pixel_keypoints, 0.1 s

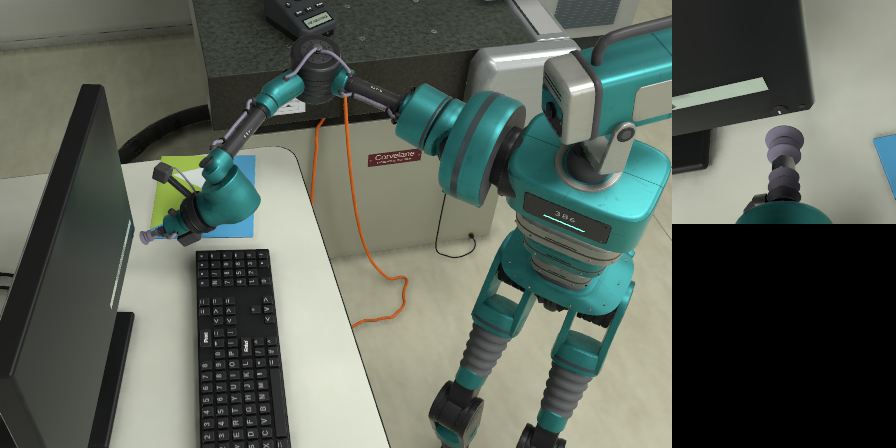R -322 24 1328, -87 37 33, -3 -71 70, 40. Camera 1054, 3 -70 -71

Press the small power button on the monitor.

R384464487330532495334493495
